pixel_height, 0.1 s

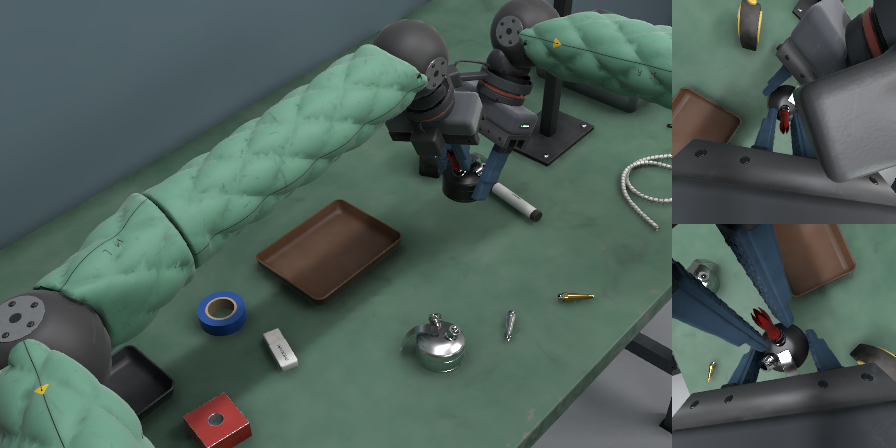R 129 763 957, -36 90 -24, -56 0 83, 59. L 111 717 939, 29 91 30, 91 -16 -38, 21. Camera 863, -4 66 75, 100 6 0

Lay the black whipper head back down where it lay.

R463177100500500500494 L452158146500499500479
